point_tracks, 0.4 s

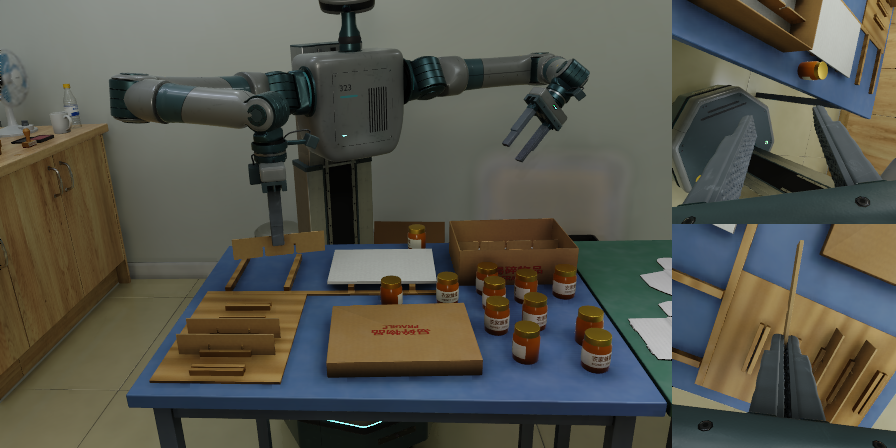R -119 30 1181, 5 94 35, 16 33 -93, 2. L 486 -202 1568, -61 79 -2, -67 -54 -51, 58. Base. Camera 603, -5 -94 -35
0: (271.8, 181.2, 1.140)
1: (276.4, 235.6, 1.192)
2: (277.1, 239.4, 1.171)
10: (540.4, 114.1, 1.571)
11: (506.2, 139.9, 1.548)
12: (520.9, 157.2, 1.588)
base: (0.000, 0.000, 0.000)

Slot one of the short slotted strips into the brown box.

0: (329.5, 175.4, 1.177)
1: (330.5, 228.6, 1.228)
2: (335.1, 231.4, 1.211)
10: (540.4, 114.2, 1.571)
11: (506.2, 139.9, 1.548)
12: (520.9, 157.3, 1.588)
